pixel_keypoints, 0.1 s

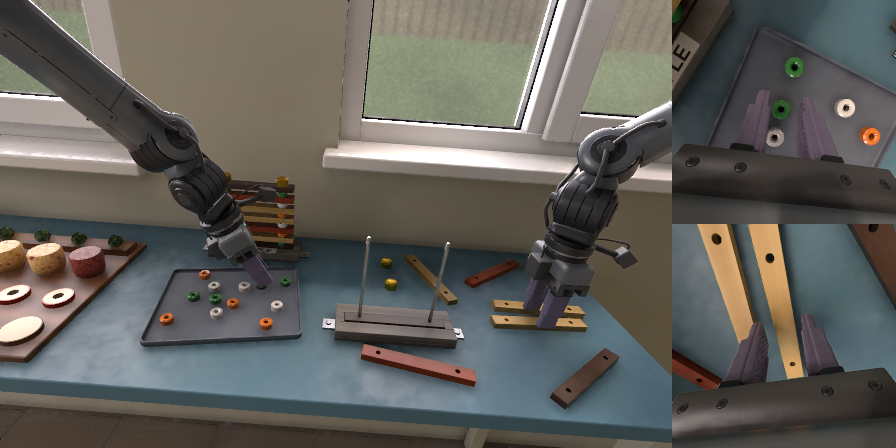R 366 158 625, -7 89 45, 1 45 -89, 36. L -144 95 667, 35 75 57, 38 44 -81, 30. Base. Camera 429, 6 -89 -45

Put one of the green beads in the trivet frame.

R725545500 L392510506427589506422568505 B500500500
